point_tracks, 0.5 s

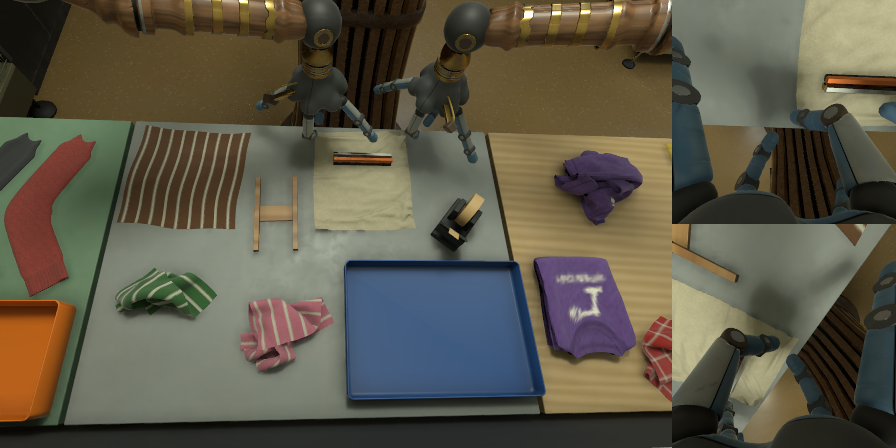R -49 -243 881, -6 38 92, 28 -88 38, 21, tips 0 -22 176, 143 0 160, 0 18 175, -143 0 160. L 215 -242 895, -7 37 93, -66 68 -32, 32, tips 0 26 179, 146 0 157, 0 -26 179, -146 0 157. Base. Camera 800, 7 -37 -93
0: (316.0, 89.3, 0.771)
1: (312.7, 131.0, 0.874)
2: (317.7, 118.2, 0.889)
3: (0.000, -0.022, 0.176)
4: (0.143, 0.000, 0.160)
5: (0.000, 0.018, 0.175)
6: (-0.143, 0.000, 0.160)
10: (436.7, 92.1, 0.784)
11: (414.8, 132.3, 0.887)
12: (426.9, 120.2, 0.904)
13: (0.000, 0.026, 0.179)
14: (0.146, 0.000, 0.157)
15: (0.000, -0.026, 0.179)
16: (-0.146, 0.000, 0.157)
base: (0.000, 0.000, 0.000)

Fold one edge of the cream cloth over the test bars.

0: (316.0, 92.0, 0.780)
1: (314.0, 134.3, 0.881)
2: (316.5, 118.8, 0.900)
3: (0.000, -0.023, 0.179)
4: (0.144, 0.000, 0.159)
5: (0.000, 0.024, 0.179)
6: (-0.146, 0.000, 0.157)
10: (428.6, 93.7, 0.794)
11: (407.9, 133.4, 0.896)
12: (420.0, 121.3, 0.913)
15: (0.000, -0.025, 0.179)
